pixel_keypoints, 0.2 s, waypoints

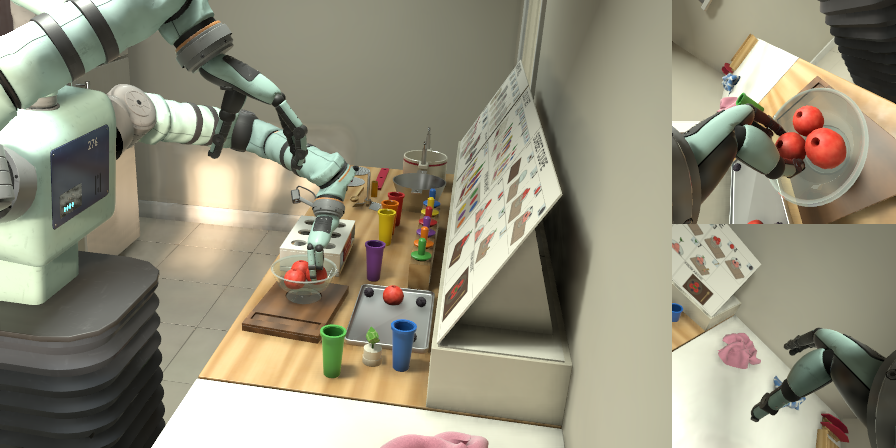R -91 -80 842, -3 93 36, 98 10 -17, 81, tips 13 -10 103, 18 89 104, 3 90 105. L -39 97 1467, -4 93 36, 14 -35 93, 23, tips 13 -15 104, 13 -63 105, 5 -37 53. Base. Camera 697, 3 -93 -36

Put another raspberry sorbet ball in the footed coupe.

R420235500 L481491501480571497479579506t501489498i501511498m500500500 B500500500
